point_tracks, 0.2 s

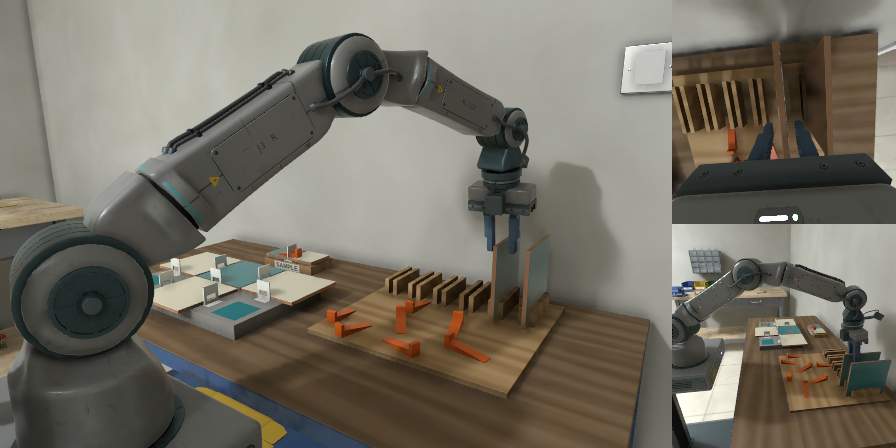R 317 41 873, 13 93 34, 79 11 -60, 30. Base. Camera 1202, -2 -98 -21
0: (500.5, 184.1, 0.832)
1: (488.0, 242.6, 0.888)
2: (514.4, 246.2, 0.858)
base: (0.000, 0.000, 0.000)

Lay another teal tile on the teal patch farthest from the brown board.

0: (500.3, 185.5, 0.833)
1: (487.8, 243.9, 0.889)
2: (514.2, 247.5, 0.859)
